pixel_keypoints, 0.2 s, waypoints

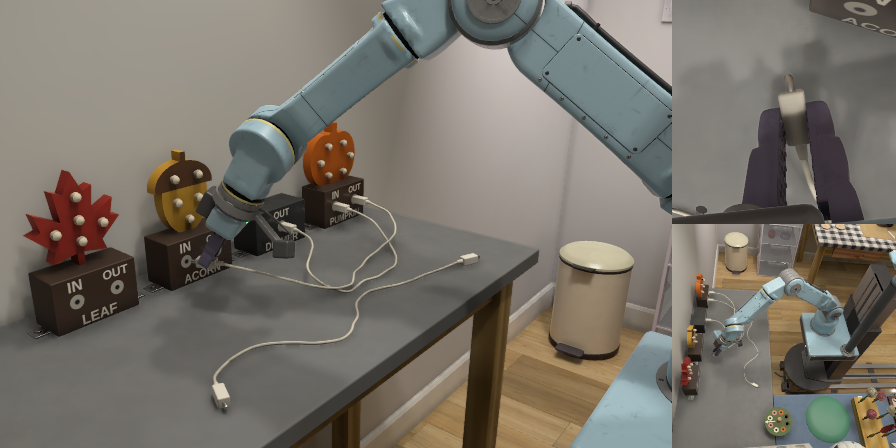R -182 47 901, -49 78 39, 19 -34 92, 13. Camera 1222, 0 -94 -34

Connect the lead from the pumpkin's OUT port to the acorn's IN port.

R402453507365553523373545509
